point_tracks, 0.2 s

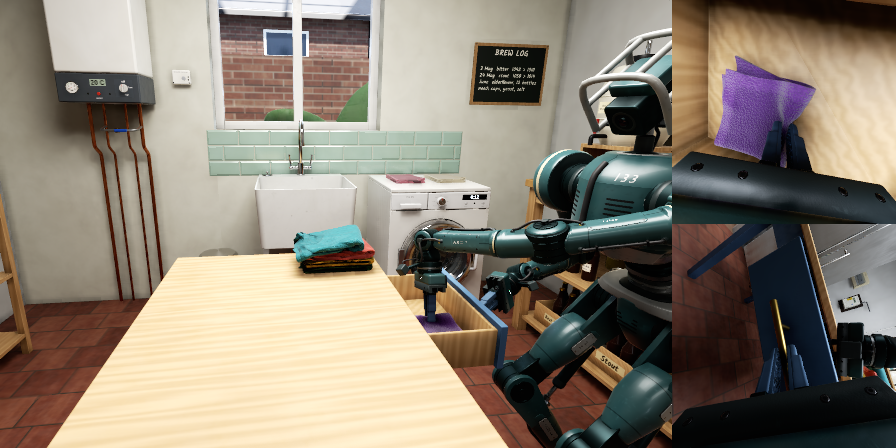R 409 239 1121, -76 40 -51, -29 -91 -29, 11. L 257 252 1088, 2 100 -1, -15 1 99, 9. Base. Camera 1230, 1 -97 -26
0: (503.6, 287.1, 1.183)
1: (481.6, 312.5, 1.126)
2: (479.6, 303.3, 1.117)
10: (428.1, 271.5, 1.090)
11: (427.1, 314.5, 1.103)
12: (431.1, 316.7, 1.074)
base: (0.000, 0.000, 0.000)

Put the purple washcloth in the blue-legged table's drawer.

0: (504.2, 286.2, 1.185)
1: (481.8, 309.9, 1.126)
2: (480.6, 303.8, 1.120)
10: (428.1, 271.1, 1.090)
11: (426.2, 313.5, 1.110)
12: (432.3, 316.9, 1.067)
